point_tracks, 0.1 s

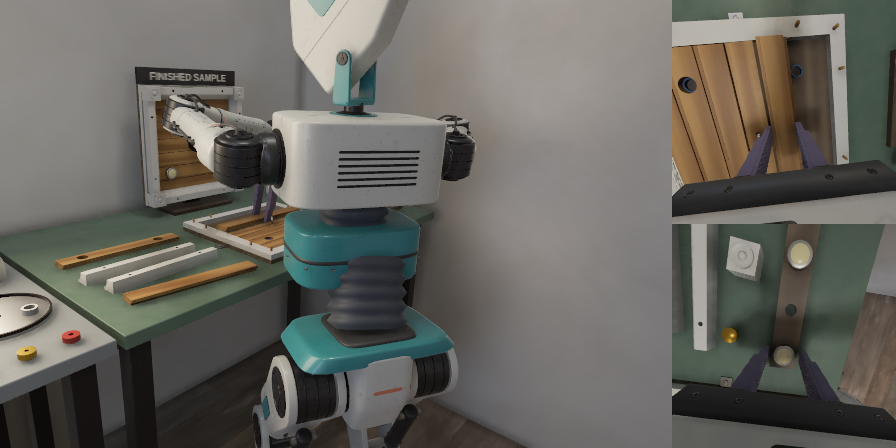R 66 -38 1608, -5 95 30, 79 22 -58, 56. L -226 -29 1479, -21 89 40, -76 -41 51, 41. Base. Camera 476, 6 -95 -30
0: (357.1, 176.0, 1.572)
1: (345.7, 209.1, 1.629)
2: (364.1, 213.9, 1.586)
10: (267.1, 177.0, 1.431)
11: (254.4, 209.5, 1.495)
12: (268.0, 217.4, 1.464)
base: (0.000, 0.000, 0.000)

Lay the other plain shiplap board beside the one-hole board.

0: (357.2, 176.1, 1.572)
1: (345.7, 209.2, 1.630)
2: (364.2, 213.9, 1.586)
10: (263.1, 176.7, 1.438)
11: (254.8, 212.0, 1.494)
12: (266.6, 217.0, 1.466)
